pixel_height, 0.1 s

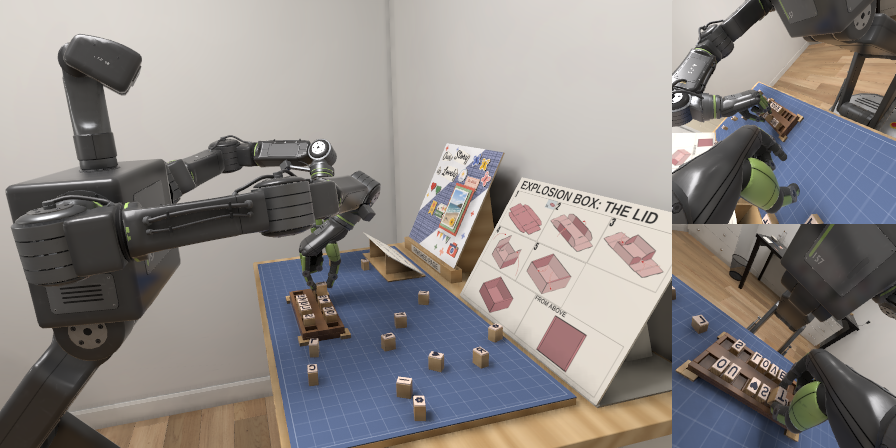R -59 380 941, -2 100 0, -98 -1 -21, 9, tips 15 29 124, 16 62 125, 7 44 68, -10 41 60, -22 40 55. L -71 331 1165, 0 100 0, 10 1 100, 22, tips 15 -21 124, 15 -73 126, 7 -44 74, -10 -41 66, -21 -39 59. Base. Camera 456, -2 26 97, 100 7 0

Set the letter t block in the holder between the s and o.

R320288062500500501491t500506499i501495498m500500500r499500500l500500501 L316233126500500500501t500501500i500499500m500500500r500500500l500500500
